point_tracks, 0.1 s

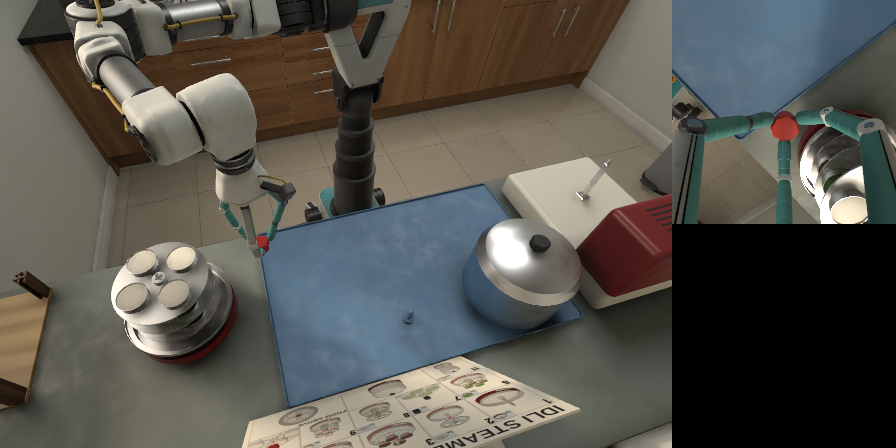R -145 34 693, 2 62 79, -79 49 -37, 27, tips 0 -19 199, 18 11 199, -17 10 199. Base. Camera 734, -1 -62 -79
0: (246.7, 198.8, 0.599)
1: (270.4, 234.4, 0.702)
2: (249.1, 246.9, 0.685)
3: (0.000, -0.019, 0.199)
4: (0.018, 0.011, 0.199)
5: (-0.017, 0.010, 0.199)
base: (0.000, 0.000, 0.000)

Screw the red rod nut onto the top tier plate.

0: (200.6, 197.6, 0.556)
1: (227.9, 236.7, 0.658)
2: (213.2, 247.8, 0.643)
3: (0.000, -0.012, 0.197)
4: (0.008, 0.004, 0.195)
5: (-0.008, 0.005, 0.196)
